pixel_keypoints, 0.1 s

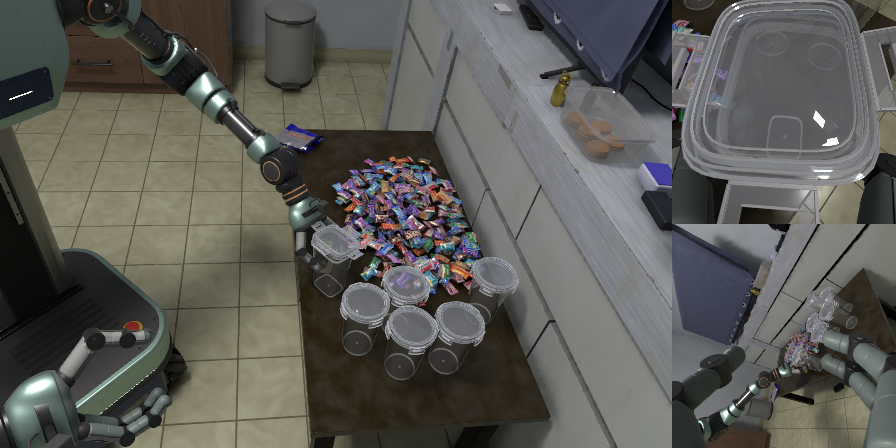R -220 173 629, 78 -27 56, 13 95 27, 66, tips 0 -42 141, 12 41 143, -12 41 143. L -18 77 1218, 45 88 16, -69 46 -56, 53, tips 0 39 145, 12 -32 146, -12 -31 146. Camera 1383, 9 -72 -69

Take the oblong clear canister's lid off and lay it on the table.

R205788499306665499323765500t500500500i500500500m500500500 L468480500482558504500539497t500491498i500507499m500507499
